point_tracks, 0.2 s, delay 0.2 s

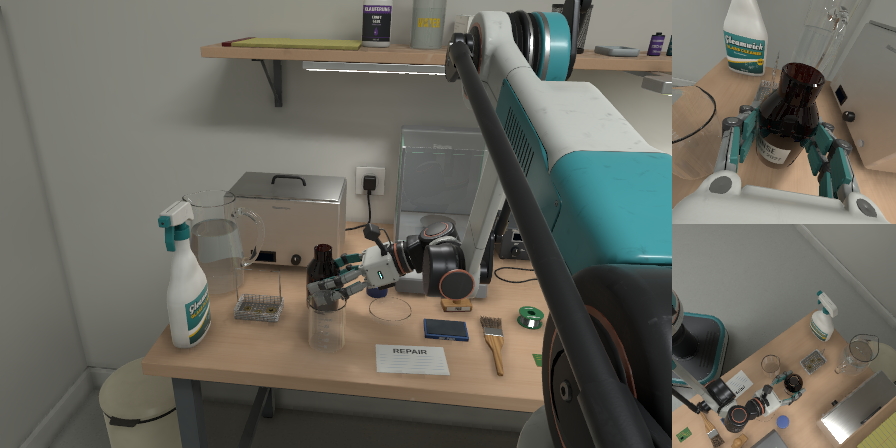R -25 120 994, -90 31 29, 15 -40 90, 69. Camera 583, 2 -91 -41
0: (376.9, 264.5, 0.958)
1: (318.7, 292.9, 0.953)
2: (326.4, 270.8, 1.034)

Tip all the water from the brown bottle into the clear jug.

0: (364.3, 228.7, 0.946)
1: (309.3, 260.1, 0.957)
2: (317.4, 242.5, 1.022)
